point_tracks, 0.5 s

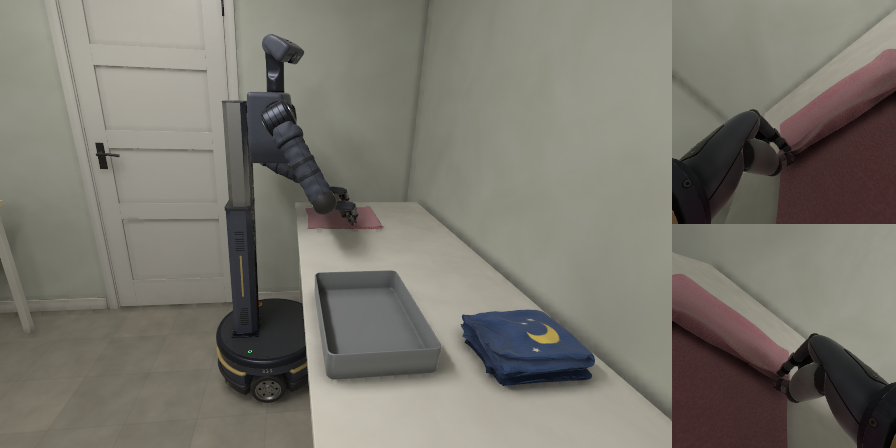R 85 -14 1668, 43 83 36, 89 -44 -5, 0, tips 15 36 125, 17 51 126, 6 45 62, -10 43 56, -22 42 51. L 55 -96 1889, 43 83 36, -90 44 6, 0, tips 15 -38 125, 16 -53 126, 7 -45 63, -10 -43 56, -22 -42 51. Base. Camera 592, 4 -94 -35
0: (342.3, 198.5, 1.624)
1: (351.2, 221.0, 1.668)
2: (355.0, 219.2, 1.667)
3: (0.015, 0.036, 0.125)
4: (0.017, 0.051, 0.126)
5: (0.006, 0.045, 0.062)
6: (-0.010, 0.043, 0.056)
7: (-0.022, 0.042, 0.051)
10: (335.6, 185.7, 1.845)
11: (343.6, 205.9, 1.890)
12: (346.9, 204.2, 1.888)
13: (0.015, -0.038, 0.125)
14: (0.016, -0.053, 0.126)
15: (0.007, -0.045, 0.063)
16: (-0.010, -0.043, 0.056)
17: (-0.022, -0.042, 0.051)
base: (0.000, 0.000, 0.000)

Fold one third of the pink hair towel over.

0: (342.3, 198.6, 1.624)
1: (351.2, 221.2, 1.668)
2: (355.0, 219.3, 1.667)
3: (0.019, 0.068, 0.109)
4: (0.023, 0.020, 0.108)
6: (-0.011, 0.044, 0.056)
7: (-0.021, 0.041, 0.051)
10: (335.6, 185.6, 1.845)
11: (343.6, 205.8, 1.889)
12: (346.9, 204.1, 1.888)
13: (0.019, -0.071, 0.109)
14: (0.024, -0.019, 0.107)
17: (-0.021, -0.041, 0.051)
